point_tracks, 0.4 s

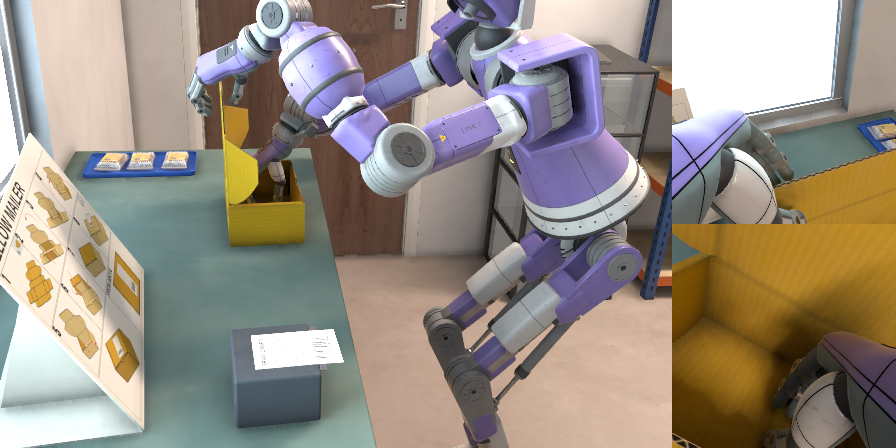R -144 -38 1544, 8 94 33, -98 13 -12, 20, tips 15 29 125, 22 64 125, 4 63 124, -13 65 122. L -204 -220 1335, -10 59 80, 99 -4 15, 29, tips 15 -25 125, 21 -69 126, 4 -69 126, -13 -70 122. Base. Camera 1480, 2 -90 -44
0: (257.8, 147.4, 1.505)
1: (274.3, 203.4, 1.546)
2: (254.9, 205.8, 1.541)
3: (0.015, 0.029, 0.125)
4: (0.022, 0.064, 0.125)
5: (0.004, 0.063, 0.124)
6: (-0.013, 0.065, 0.122)
10: (217.5, 45.9, 1.239)
11: (233.5, 98.5, 1.339)
12: (205.3, 99.0, 1.331)
13: (0.015, -0.025, 0.125)
14: (0.021, -0.069, 0.126)
15: (0.004, -0.069, 0.126)
16: (-0.013, -0.070, 0.122)
base: (0.000, 0.000, 0.000)

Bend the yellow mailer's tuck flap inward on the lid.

0: (257.2, 154.3, 1.512)
1: (278.0, 209.0, 1.553)
2: (252.8, 212.8, 1.548)
4: (0.021, 0.064, 0.125)
5: (0.003, 0.088, 0.131)
6: (-0.013, 0.064, 0.122)
10: (216.3, 46.1, 1.247)
11: (231.2, 98.3, 1.346)
12: (205.3, 98.8, 1.339)
13: (0.015, -0.028, 0.125)
14: (0.021, -0.066, 0.126)
15: (0.004, -0.066, 0.126)
16: (-0.013, -0.067, 0.122)
